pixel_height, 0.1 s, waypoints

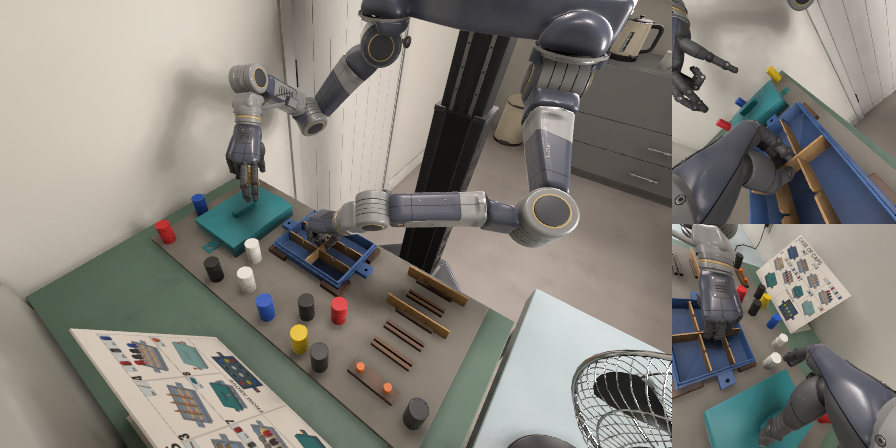R -186 485 645, 0 100 0, -5 0 -100, 96, tips 15 -12 123, 23 106 124, 6 106 125, -10 40 66, -21 39 59. L -17 608 557, -10 99 3, 74 10 -67, 0, tips 15 -37 124, 23 -53 126, 5 -52 126, -10 -43 56, -21 -39 53. Base. Camera 656, 1 70 72, 100 -2 0

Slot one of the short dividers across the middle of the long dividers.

R256181171t500500500i500500500r500500501l500500500 L324241049500500500516t500508500i500490500m500488500r500501502l500500502 B500500500
